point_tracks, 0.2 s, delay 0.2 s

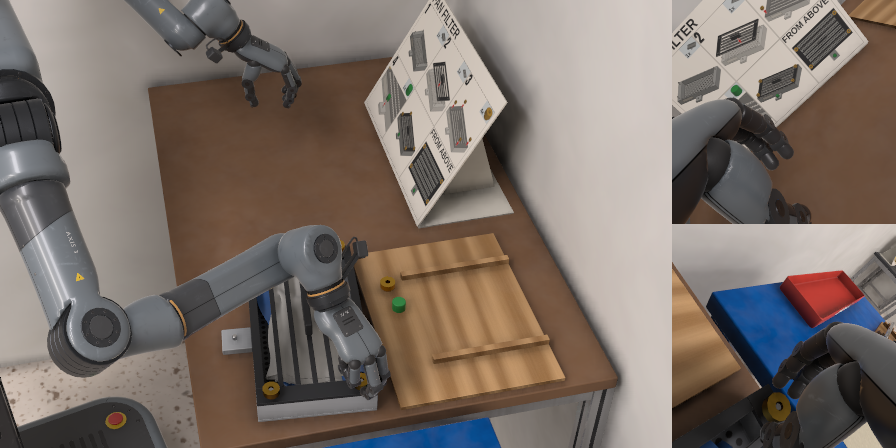R 39 234 1608, 1 75 66, 58 54 -61, 34, tips 16 22 123, 26 72 125, 6 72 124, -13 41 66. L -127 -243 2024, -1 74 67, -99 7 -9, 46, tips 17 -16 124, 26 -78 125, 6 -78 125, -15 -78 121. Base. Camera 1307, -1 -75 -66
0: (361.2, 321.1, 1.528)
1: (350.1, 363.5, 1.624)
2: (370.7, 385.3, 1.592)
3: (0.016, 0.022, 0.123)
4: (0.026, 0.072, 0.125)
5: (0.006, 0.072, 0.124)
6: (-0.013, 0.041, 0.066)
10: (267.3, 45.2, 1.944)
11: (252.6, 99.2, 2.022)
12: (286.3, 97.2, 2.027)
13: (0.017, -0.016, 0.124)
14: (0.026, -0.078, 0.125)
15: (0.006, -0.078, 0.125)
16: (-0.015, -0.078, 0.121)
base: (0.000, 0.000, 0.000)

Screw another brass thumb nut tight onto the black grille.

0: (361.5, 324.0, 1.534)
1: (353.3, 369.1, 1.625)
2: (368.2, 384.9, 1.602)
3: (0.016, 0.030, 0.124)
4: (0.024, 0.063, 0.125)
5: (0.006, 0.064, 0.125)
6: (-0.013, 0.041, 0.067)
10: (267.3, 45.2, 1.944)
11: (252.5, 99.2, 2.022)
12: (286.3, 97.2, 2.027)
13: (0.017, -0.015, 0.124)
15: (0.006, -0.079, 0.124)
16: (-0.015, -0.079, 0.121)
